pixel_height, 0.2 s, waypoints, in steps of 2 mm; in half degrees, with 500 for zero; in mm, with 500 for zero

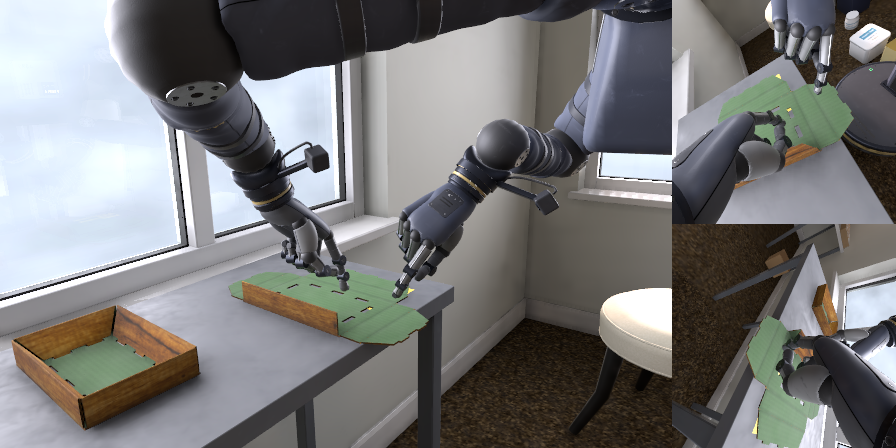R 117 273 739, -26 88 40, -75 8 -66, 0, tips 33 78 95, 29 110 121, 5 40 64, -10 37 59, -22 38 55. L -46 272 682, -2 96 -26, -59 -22 -78, 0, tips 33 -78 95, 29 -110 121, 5 -40 64, -10 -37 59, -22 -38 54. Camera 1115, -1 25 97, 100 4 0

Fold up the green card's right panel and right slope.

R438280415506497513500t500500501i500500500m500500501r500501500l500500500 L336295416499500499500t500501500i500500500m500500500r500500500l500500501
